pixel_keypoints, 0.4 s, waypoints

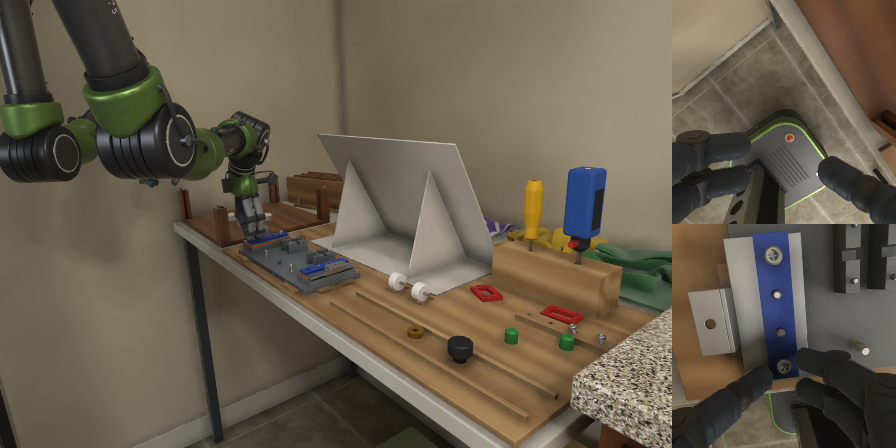R -198 19 1052, 12 97 22, 57 12 -82, 15, tips 0 -16 146, 12 16 147, -12 15 147. L -441 -98 1164, 5 96 27, 99 -1 -12, 40, tips 0 29 129, 12 -28 131, -12 -28 131. Base. Camera 366, -5 -96 -28

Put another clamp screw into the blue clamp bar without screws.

R425419453430496456435501453t500500500i500500500m500500500 L322372500339442500319442500t500500500i500500500m500500500 B500500500
